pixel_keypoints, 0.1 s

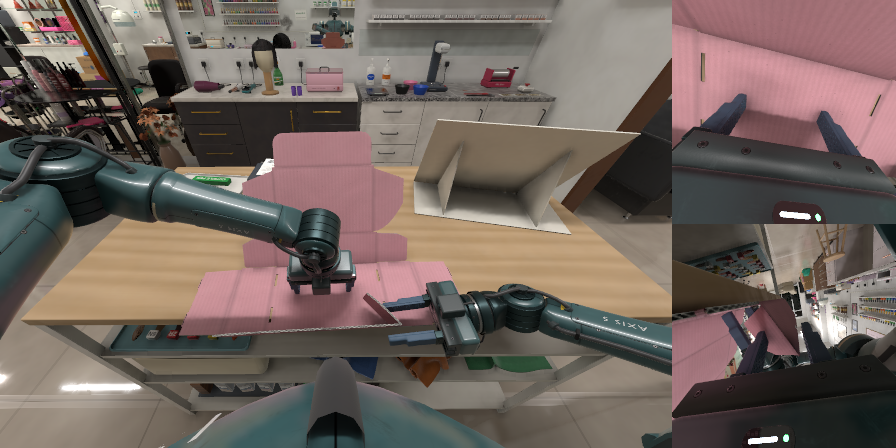R 100 174 422, -98 17 12, 2 66 -75, 48. L -28 135 515, -1 58 82, 100 -3 4, 99. Base. Head 0 41. Camera 1297, 0 -75 -66

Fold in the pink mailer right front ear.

R635634500560618505570679494 L484561516514596512457599511 B500500500 E499500
